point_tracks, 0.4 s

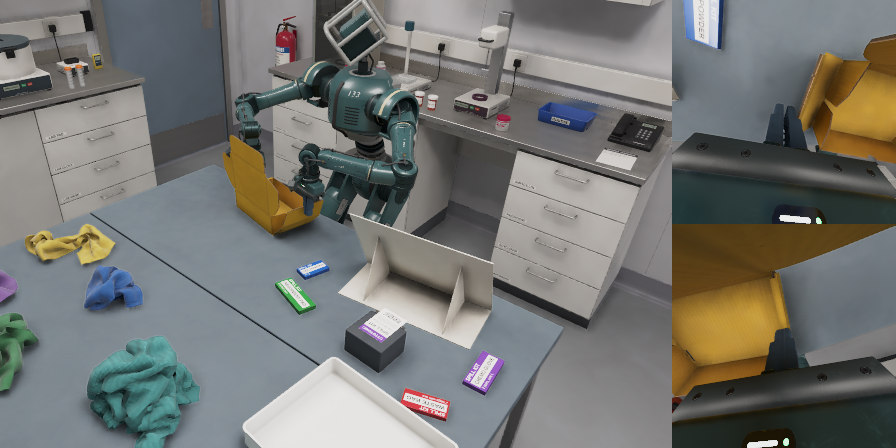R -317 -164 2020, -4 84 53, -65 -43 63, 0. L -94 -42 1790, -5 85 52, -64 -43 63, 4. Base. Camera 1028, 4 -85 -53
0: (250.9, 151.3, 1.956)
1: (253.6, 181.0, 2.014)
2: (250.7, 179.1, 2.027)
10: (308.1, 178.9, 1.727)
11: (305.0, 209.1, 1.797)
12: (309.4, 212.0, 1.782)
base: (0.000, 0.000, 0.000)

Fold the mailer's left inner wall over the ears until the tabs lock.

0: (250.6, 153.3, 1.960)
1: (253.5, 182.9, 2.018)
2: (250.6, 180.9, 2.031)
10: (299.3, 167.0, 1.746)
11: (295.3, 196.5, 1.821)
12: (302.0, 201.0, 1.797)
